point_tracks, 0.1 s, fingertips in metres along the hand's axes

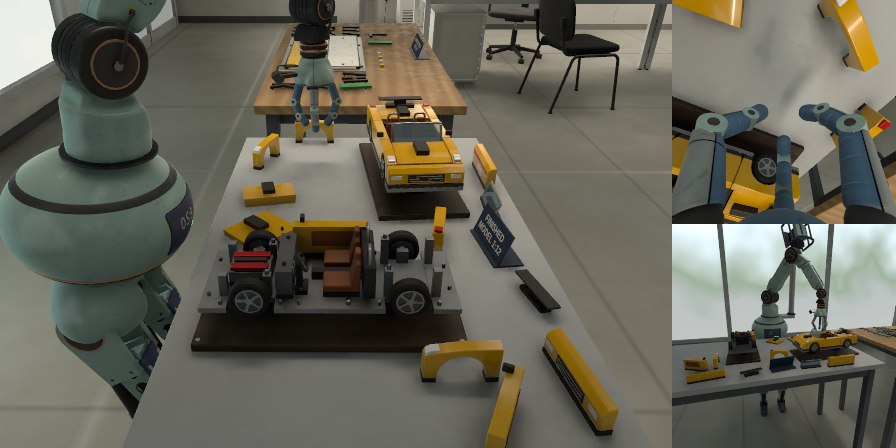R -46 -235 1307, 2 88 47, 1 -47 88, 41, tips 0 -29 146, 24 14 146, -25 14 146. Base. Camera 550, 0 -87 -49
0: (313.3, 68.5, 1.251)
1: (314.6, 125.3, 1.280)
2: (315.8, 117.1, 1.334)
3 thumb: (0.000, -0.029, 0.146)
4 index: (0.024, 0.014, 0.146)
5 middle: (-0.025, 0.014, 0.146)
base: (0.000, 0.000, 0.000)

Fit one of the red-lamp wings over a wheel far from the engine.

0: (313.0, 64.1, 1.310)
1: (313.8, 118.5, 1.341)
2: (315.0, 110.4, 1.395)
4 index: (0.025, 0.014, 0.146)
